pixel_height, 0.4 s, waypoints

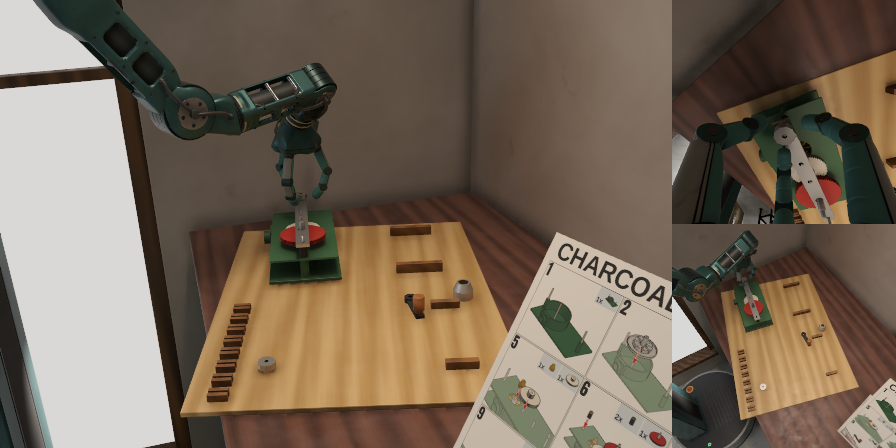R -98 461 1356, 0 100 2, 64 2 -77, 46, tips 0 -31 153, 28 16 153, -27 15 152. Base. Camera 562, -2 37 93, 100 5 0

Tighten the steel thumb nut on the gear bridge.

R301193101498479500500t500500500i500500500m500500500
